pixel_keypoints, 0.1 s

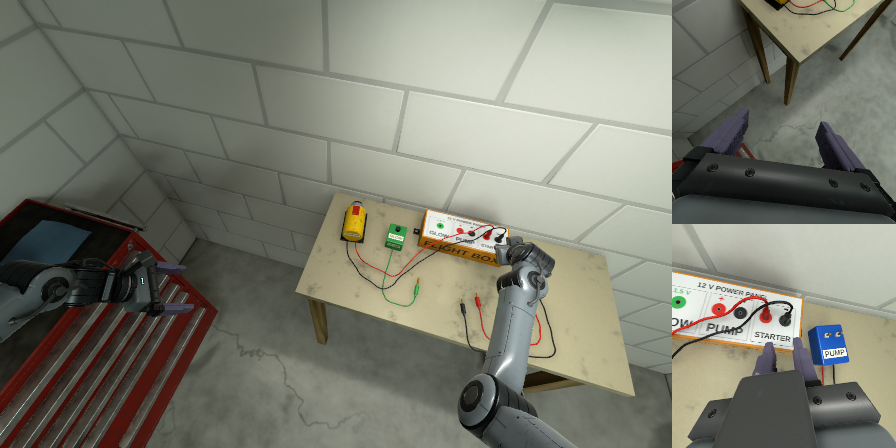R 512 73 903, 25 -8 97, 96 -13 -26, 26. L -375 157 726, 48 22 85, 40 80 -44, 94. Base. Camera 920, 0 -56 -83

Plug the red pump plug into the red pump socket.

R682557476660549479675539479 L294592500 B500500500
